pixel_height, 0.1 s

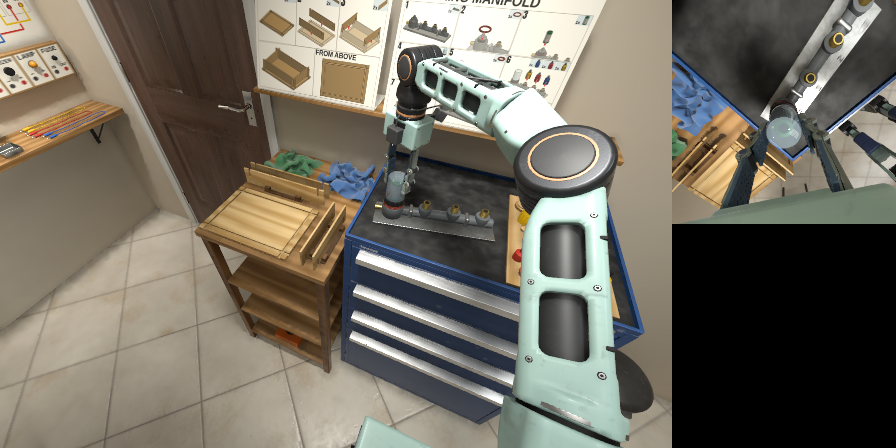R 162 479 616, 0 100 0, 59 0 -81, 50. Base. Camera 607, 0 72 69, 100 0 0

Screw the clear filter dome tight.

R397180129500554500490 B500500500
